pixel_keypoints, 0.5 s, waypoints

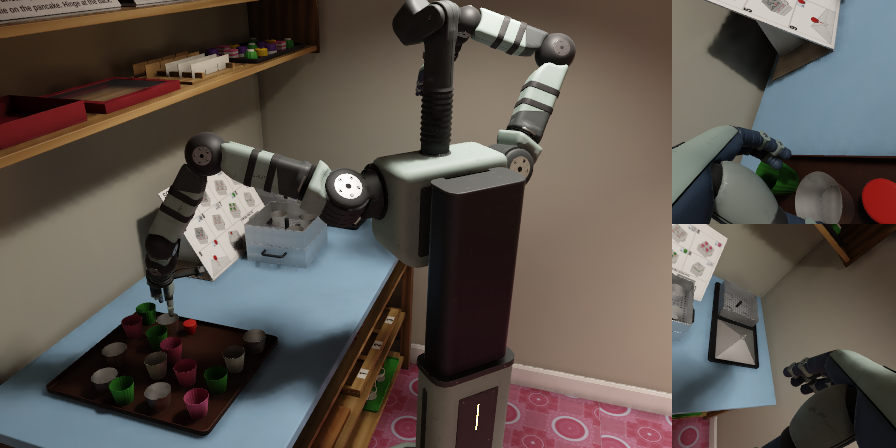R 256 -356 1594, 3 91 41, -41 -36 84, 81, tips 13 -10 103, 18 89 104, 3 90 105, -11 90 102. L -428 205 1463, 2 91 41, 48 36 -80, 62, tips 13 -2 105, 20 -77 106, 5 -77 106, -9 -34 55. Base. Camera 863, -3 -91 -42

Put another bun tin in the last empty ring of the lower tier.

R593240500 L326572505337646503328621507t500500500i500500500m500500500r500500500 B500500500
